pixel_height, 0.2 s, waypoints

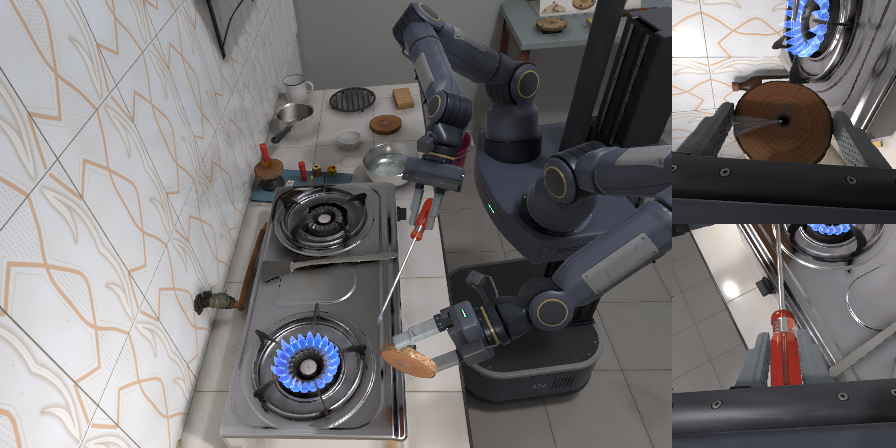R 100 671 693, -31 75 -59, -88 0 47, 25. L 49 705 415, -93 35 -13, 35 94 2, 92. Base. Camera 932, -8 69 72, 99 11 0

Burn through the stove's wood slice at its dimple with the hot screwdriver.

R444219274497496502475 L412354227500500500490 B500500500
